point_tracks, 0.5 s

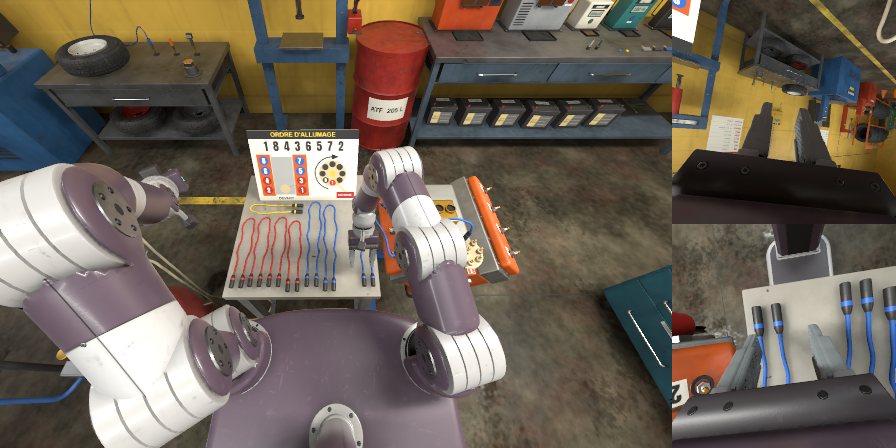R 89 133 872, 2 86 51, -100 4 -3, 56. L -426 -113 629, -46 -36 81, -85 45 -28, 29. Base. Head 0 57. Camera 1745, 0 -54 -84
0: (362.1, 232.3, 0.810)
1: (371.9, 261.1, 0.873)
2: (349.8, 261.9, 0.871)
10: (158.9, 189.4, 0.531)
11: (153.8, 181.4, 0.622)
12: (174.2, 173.6, 0.636)
base: (0.000, 0.000, 0.000)
head: (0.001, 0.999)

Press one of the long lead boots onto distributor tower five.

0: (364.9, 234.4, 0.817)
1: (374.2, 262.8, 0.880)
2: (352.3, 263.3, 0.879)
10: (158.6, 189.7, 0.531)
11: (153.5, 181.6, 0.622)
12: (173.9, 173.8, 0.635)
